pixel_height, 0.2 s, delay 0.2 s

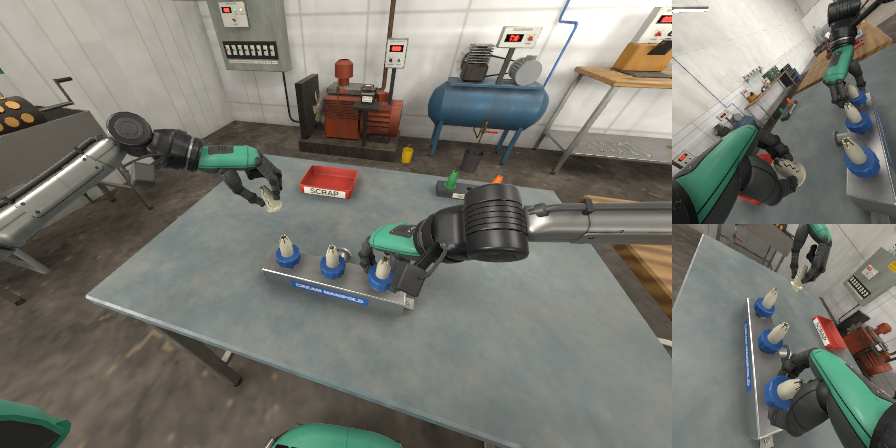R 79 352 235, 0 100 -1, -61 1 79, 42, tips 16 19 124, 24 76 125, 6 76 125, -10 41 57, -22 42 51. L -146 275 380, 35 93 11, -88 36 -30, 17, tips 16 -29 124, 23 -61 125, 7 -61 125, -10 -43 56, -22 -42 51. Base. Head 7 35. Camera 430, -1 68 73, 100 2 0

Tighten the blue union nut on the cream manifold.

R382275078501596499485t502526493i498484497m500484495r499501499l501499500 L267195156500500500485t500490497i499507497m499502499r500500500l501500500 B500500500
